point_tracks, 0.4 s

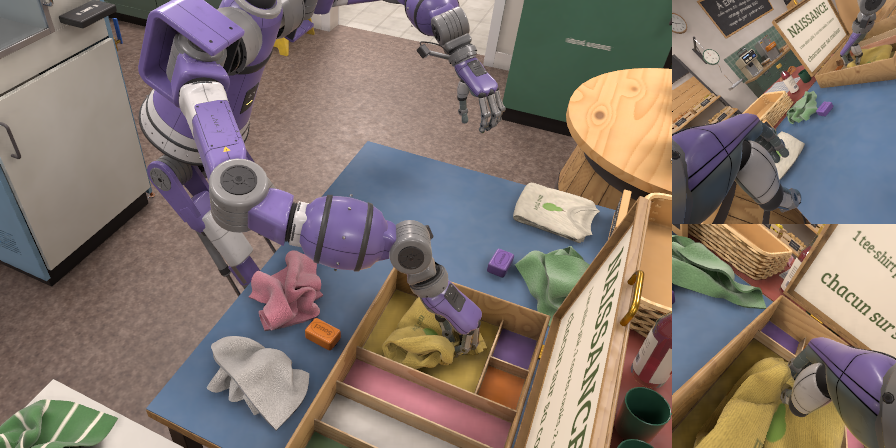R 206 206 1081, -7 72 69, 89 36 -28, 0, tips 11 50 120, 21 58 125, 3 61 126, -12 54 122. L 319 -234 1379, 9 83 55, -55 -42 72, 46, tips 15 -16 124, 21 -77 126, 4 -78 125, -13 -78 122. Base. Camera 1699, 0 -75 -66
0: (463.6, 294.6, 0.999)
1: (444.0, 335.0, 1.084)
2: (454.5, 339.6, 1.079)
3: (0.011, 0.050, 0.120)
4: (0.021, 0.058, 0.125)
5: (0.003, 0.061, 0.126)
6: (-0.012, 0.054, 0.122)
10: (475.9, 70.4, 1.313)
11: (463.5, 116.7, 1.403)
12: (484.1, 125.5, 1.355)
13: (0.015, -0.016, 0.124)
14: (0.021, -0.077, 0.126)
15: (0.004, -0.078, 0.125)
16: (-0.013, -0.078, 0.122)
base: (0.000, 0.000, 0.000)

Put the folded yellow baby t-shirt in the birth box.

0: (464.5, 296.4, 1.002)
1: (445.1, 336.7, 1.087)
2: (455.5, 341.2, 1.082)
3: (0.020, 0.077, 0.102)
4: (0.020, 0.033, 0.113)
5: (0.005, 0.045, 0.118)
6: (-0.012, 0.052, 0.122)
10: (476.0, 70.6, 1.313)
11: (463.5, 116.9, 1.403)
12: (484.2, 125.7, 1.355)
15: (0.004, -0.077, 0.125)
16: (-0.013, -0.078, 0.121)
